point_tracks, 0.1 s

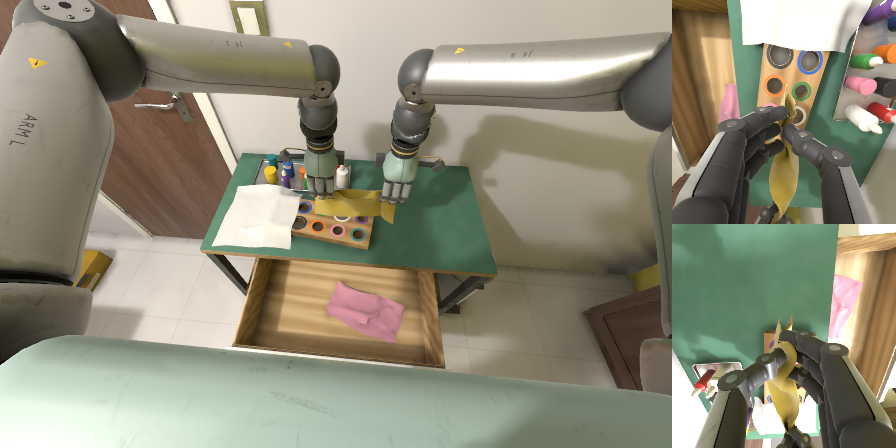R 147 -77 669, 0 56 83, -9 82 -56, 0, tips 0 -6 144, 23 4 145, 0 11 147, -23 5 145. L -33 -91 677, 1 56 83, 11 -83 55, 1, tips 0 7 143, 23 -5 145, 0 -11 147, -23 -6 146. Base. Head 5 56. Camera 1490, 0 -56 -83
0: (400.1, 158.9, 0.569)
1: (390.5, 191.0, 0.674)
2: (390.7, 196.7, 0.663)
3: (0.000, -0.006, 0.144)
4: (0.023, 0.004, 0.145)
5: (0.000, 0.011, 0.147)
6: (-0.023, 0.005, 0.145)
10: (320.2, 154.1, 0.578)
11: (323.3, 186.3, 0.683)
12: (322.3, 192.0, 0.672)
13: (0.000, 0.007, 0.143)
14: (0.023, -0.005, 0.145)
15: (0.000, -0.011, 0.147)
16: (-0.023, -0.006, 0.146)
base: (0.000, 0.000, 0.000)
head: (0.088, 0.977)

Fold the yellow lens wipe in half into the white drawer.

0: (400.6, 158.9, 0.570)
1: (390.8, 191.0, 0.675)
2: (391.1, 196.8, 0.663)
3: (0.000, -0.002, 0.142)
5: (0.000, 0.006, 0.145)
10: (320.6, 154.1, 0.578)
11: (323.7, 186.3, 0.683)
12: (322.7, 191.9, 0.672)
13: (0.000, 0.004, 0.142)
14: (0.023, -0.006, 0.145)
15: (0.000, -0.005, 0.145)
16: (-0.023, -0.005, 0.145)
base: (-0.002, 0.025, -0.001)
